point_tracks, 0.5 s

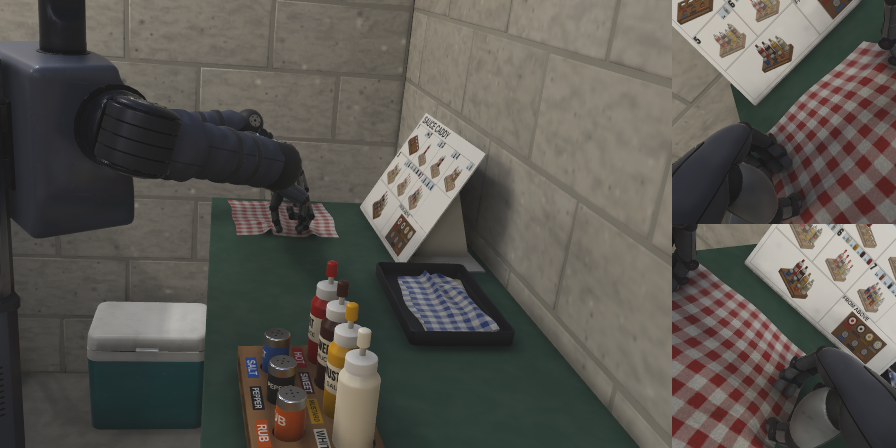R -109 7 1750, -7 94 34, 97 -2 26, 31, tips 15 23 124, 24 69 125, 6 69 125, -10 40 66, -21 39 60. L -129 -61 1942, -6 94 33, -100 -6 -3, 31, tips 15 -24 124, 21 -70 126, 4 -70 126, -13 -70 122, -27 -72 110. Base. Camera 605, 9 -94 -33
0: (290.9, 177.0, 1.710)
1: (277.9, 226.4, 1.744)
2: (299.1, 225.8, 1.757)
3: (0.015, 0.023, 0.124)
4: (0.024, 0.069, 0.125)
5: (0.006, 0.069, 0.125)
6: (-0.010, 0.040, 0.066)
7: (-0.021, 0.039, 0.060)
10: (287.6, 154.9, 1.903)
11: (275.9, 199.1, 1.941)
12: (295.4, 200.2, 1.943)
13: (0.015, -0.024, 0.124)
14: (0.021, -0.070, 0.126)
15: (0.004, -0.070, 0.126)
16: (-0.013, -0.070, 0.122)
17: (-0.027, -0.072, 0.110)
base: (0.000, 0.000, 0.000)

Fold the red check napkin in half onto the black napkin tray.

0: (289.5, 174.3, 1.708)
1: (273.0, 223.9, 1.740)
2: (301.0, 223.2, 1.757)
3: (0.014, 0.011, 0.125)
4: (0.024, 0.072, 0.125)
5: (0.006, 0.072, 0.125)
10: (285.6, 152.2, 1.902)
11: (271.1, 196.4, 1.940)
12: (295.9, 197.8, 1.942)
13: (0.015, -0.013, 0.126)
14: (0.021, -0.073, 0.126)
15: (0.004, -0.072, 0.125)
16: (-0.013, -0.073, 0.122)
17: (-0.027, -0.075, 0.110)
